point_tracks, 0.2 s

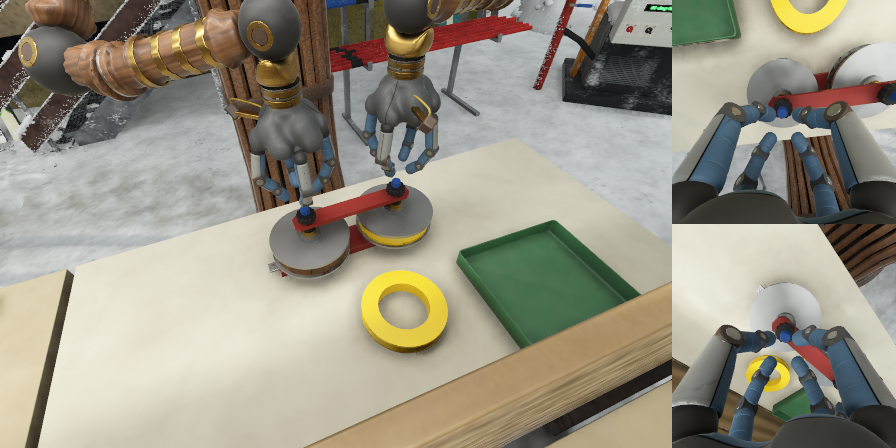R -70 -68 645, 6 68 73, 94 -29 20, 40, tips 0 -30 179, 30 0 179, 0 30 179, -30 0 179. L 126 -130 688, 6 68 73, -54 63 -55, 40, tips 0 30 179, 30 0 179, 0 -30 179, -29 0 179. Base. Camera 627, -6 -68 -73
0: (288.8, 133.4, 0.557)
1: (283.8, 192.2, 0.639)
2: (313.4, 183.8, 0.651)
3: (0.000, -0.030, 0.179)
4: (0.030, 0.000, 0.179)
5: (0.000, 0.030, 0.179)
6: (-0.030, 0.000, 0.179)
10: (401.1, 105.7, 0.600)
11: (389.7, 168.1, 0.671)
12: (402.3, 152.8, 0.704)
13: (0.000, 0.030, 0.179)
14: (0.030, 0.000, 0.179)
15: (0.000, -0.030, 0.179)
16: (-0.029, 0.000, 0.179)
base: (0.000, 0.000, 0.000)

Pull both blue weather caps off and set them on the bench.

0: (288.8, 133.2, 0.558)
1: (283.8, 191.9, 0.639)
2: (313.2, 183.6, 0.651)
3: (0.000, -0.029, 0.179)
4: (0.029, 0.000, 0.179)
5: (0.000, 0.029, 0.179)
10: (401.1, 105.5, 0.600)
11: (389.7, 168.0, 0.671)
12: (402.3, 152.7, 0.704)
13: (0.000, 0.029, 0.179)
16: (-0.030, 0.000, 0.179)
